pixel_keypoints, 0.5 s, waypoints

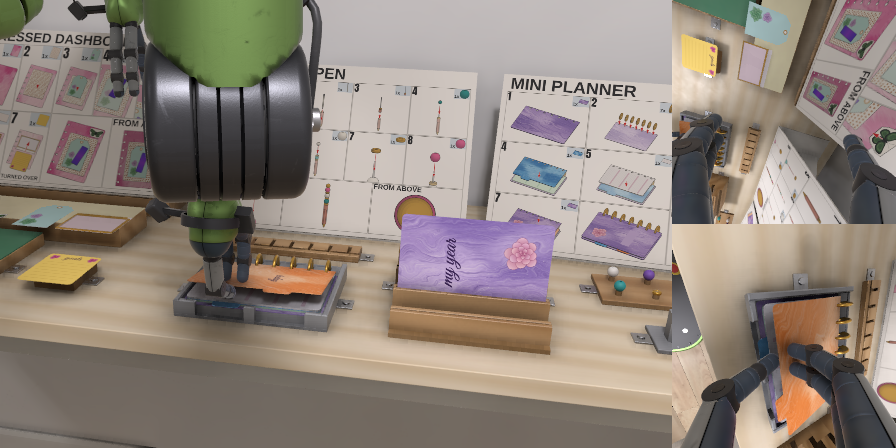R -135 72 885, 5 68 73, 17 -73 67, 9, tips 0 -14 146, 12 12 146, -12 12 146. L -323 -232 1119, 6 94 33, -5 -32 94, 126, tips 0 75 145, 12 -74 147, -12 -74 147. Base. Camera 434, 3 -94 -35

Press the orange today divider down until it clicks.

R378471492392580495403551495t500498499i500502501m500502501 L290170500310277500291295500 B500500500
